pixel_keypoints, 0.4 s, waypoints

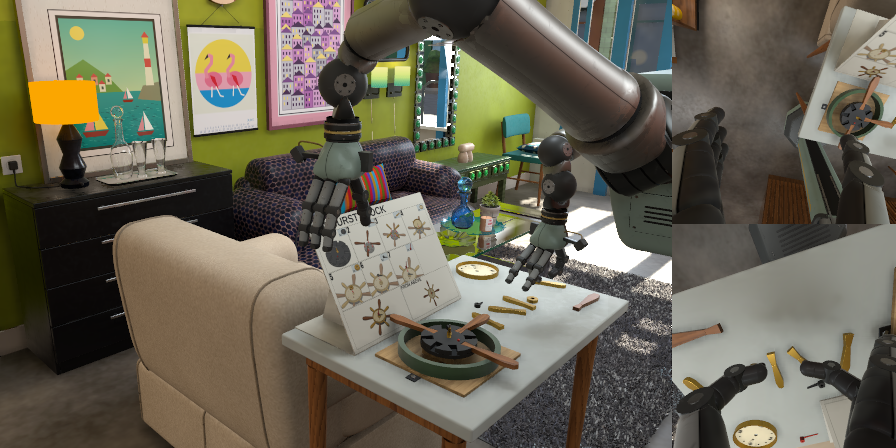R 503 135 1422, -4 96 28, -83 12 -55, 33, tips 0 -26 129, 23 100 131, 0 24 131, -23 102 129. L 10 6 978, -1 96 29, 56 -23 79, 126, tips 0 76 145, 23 -74 147, 0 -74 147, -23 -74 147. Base. Camera 640, 1 -96 -29

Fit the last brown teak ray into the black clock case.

R737514532742583521718581545t500500500i500503497m500499500r500499501 L505397500 B500500500
